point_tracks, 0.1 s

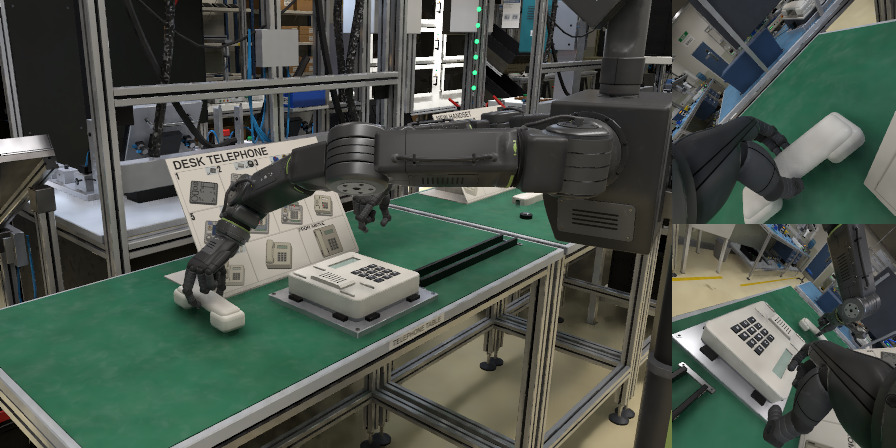R 82 14 1334, -1 96 29, -65 21 -73, 32, tips 13 9 91, 13 70 92, 5 36 62, -8 34 55, -18 33 50. L -237 135 1151, -1 96 29, 75 -19 64, 35, tips 13 -15 105, 20 -62 105, 5 -62 105, -8 -34 52, -17 -33 47. Base. Camera 506, 0 -96 -29
0: (374.8, 174.1, 1.300)
1: (380.8, 226.7, 1.353)
2: (366.0, 232.1, 1.315)
3: (0.013, 0.009, 0.091)
4: (0.013, 0.070, 0.092)
5: (0.005, 0.036, 0.062)
6: (-0.008, 0.034, 0.055)
7: (-0.018, 0.033, 0.050)
10: (202.3, 234.3, 1.115)
11: (218.8, 292.5, 1.168)
12: (192.7, 300.4, 1.133)
13: (0.013, -0.015, 0.105)
14: (0.020, -0.062, 0.105)
15: (0.005, -0.062, 0.105)
16: (-0.008, -0.034, 0.052)
17: (-0.017, -0.033, 0.047)
base: (0.000, 0.000, 0.000)

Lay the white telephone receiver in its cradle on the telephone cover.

0: (375.0, 174.1, 1.300)
1: (381.0, 226.7, 1.353)
2: (366.0, 232.0, 1.315)
3: (0.013, 0.009, 0.092)
4: (0.013, 0.070, 0.091)
5: (0.005, 0.036, 0.061)
6: (-0.009, 0.034, 0.055)
10: (201.7, 223.2, 1.109)
11: (214.9, 283.3, 1.157)
12: (195.8, 288.8, 1.131)
13: (0.015, -0.038, 0.099)
14: (0.019, -0.051, 0.103)
15: (0.004, -0.051, 0.102)
16: (-0.008, -0.034, 0.051)
17: (-0.017, -0.033, 0.045)
